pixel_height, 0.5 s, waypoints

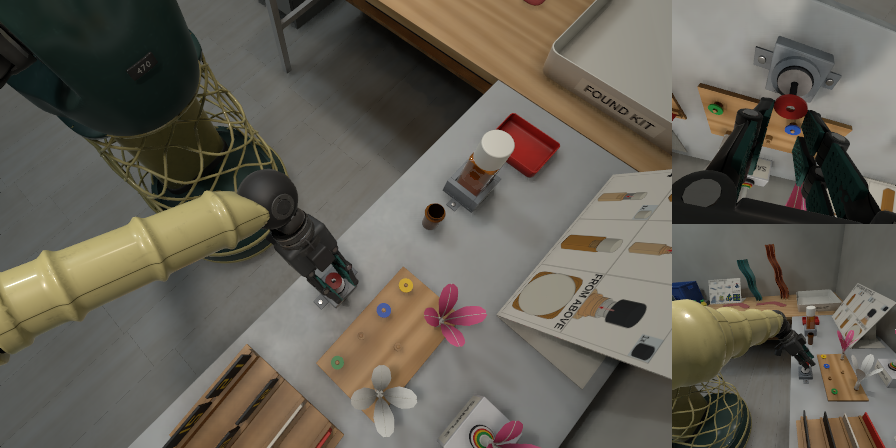R -34 692 134, 39 85 -36, 69 -1 73, 31. Camera 784, -5 94 34, 100 5 0

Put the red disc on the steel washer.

R336282079501500501497
